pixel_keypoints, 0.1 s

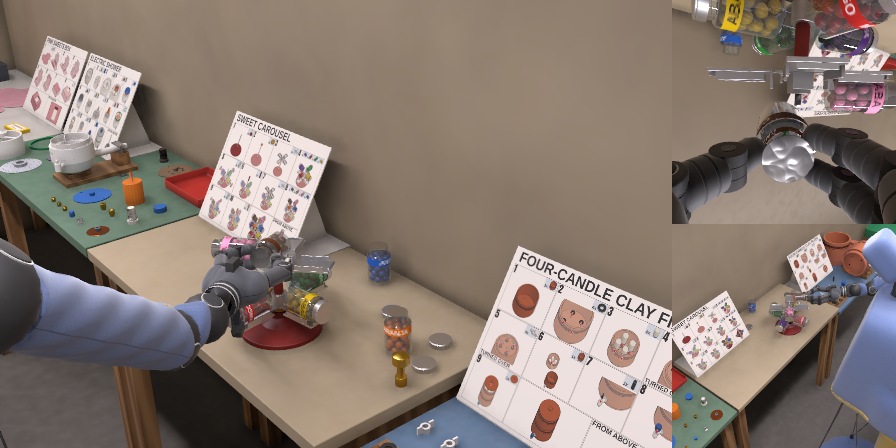R -135 65 1526, 25 -30 92, -97 -6 24, 28, tips 0 -26 176, 15 24 178, -15 26 178. Base. Camera 899, -5 -91 -41

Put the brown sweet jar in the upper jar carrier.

R393619506424570504405569501t500525490i500478492m500473489
